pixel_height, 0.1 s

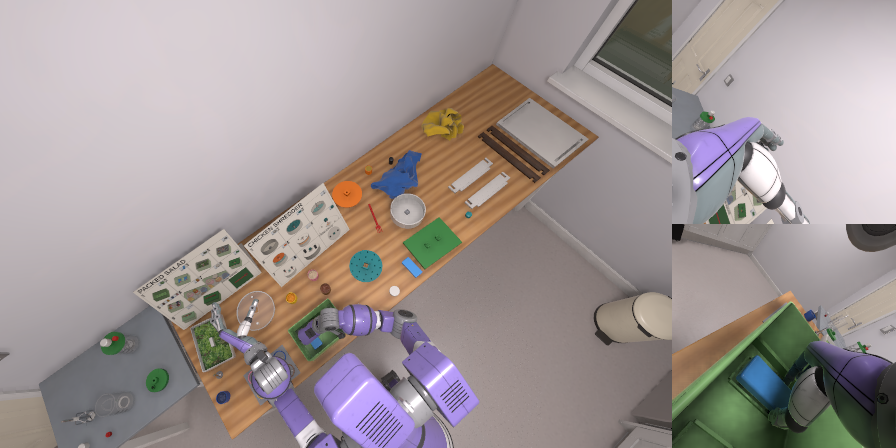R -243 1441 116, -18 96 22, -78 0 -63, 22, tips 15 21 124, 15 71 125, 6 45 63, -11 43 56. L -377 936 155, -9 12 99, 100 3 9, 96, tips 15 12 123, 21 -106 124, 4 -106 125, -13 -107 122. Base. Camera 1471, -8 92 39, 100 9 0

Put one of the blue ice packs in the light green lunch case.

R308332025500500500485t502538485i507462484m500499501r500500500 L234304536 B500500500
